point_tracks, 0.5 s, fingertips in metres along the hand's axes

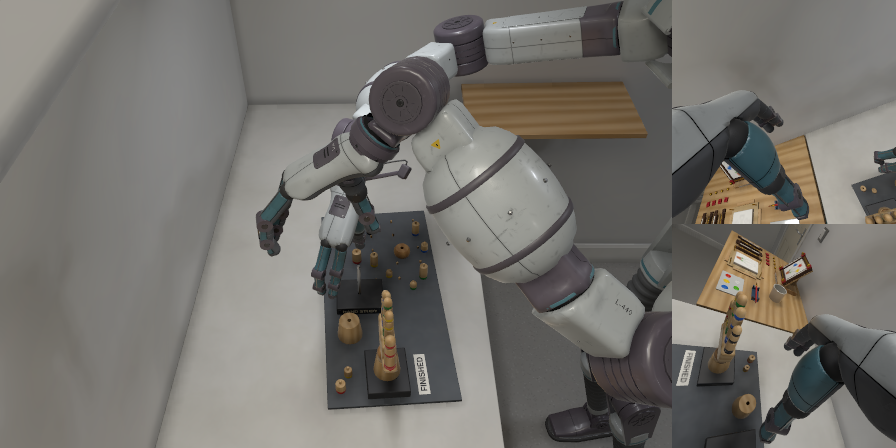R 17 83 1310, 4 73 69, -46 62 -63, 119, tips 21 -14 152, 31 129 154, 7 130 155. L -19 9 920, 5 72 69, 99 -13 6, 119, tips 22 14 152, 30 -130 154, 6 -130 154. Base. Camera 1215, -5 -72 -69
0: (341.6, 220.9, 1.228)
1: (358.4, 242.1, 1.355)
2: (327.6, 287.7, 1.266)
3 thumb: (0.021, -0.014, 0.152)
4 index: (0.031, 0.129, 0.154)
5 middle: (0.007, 0.130, 0.155)
10: (315.6, 163.1, 0.837)
11: (369.8, 223.0, 0.925)
12: (272.9, 235.6, 0.916)
13 thumb: (0.022, 0.014, 0.152)
14 index: (0.030, -0.130, 0.154)
15 middle: (0.006, -0.130, 0.154)
base: (0.000, 0.000, 0.000)

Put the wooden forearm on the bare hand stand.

0: (341.8, 232.2, 1.249)
1: (357.0, 253.1, 1.373)
2: (329.4, 296.4, 1.289)
3 thumb: (0.021, -0.008, 0.153)
4 index: (0.034, 0.119, 0.155)
5 middle: (0.009, 0.123, 0.155)
10: (315.6, 163.0, 0.837)
11: (369.8, 223.0, 0.925)
12: (273.0, 235.6, 0.916)
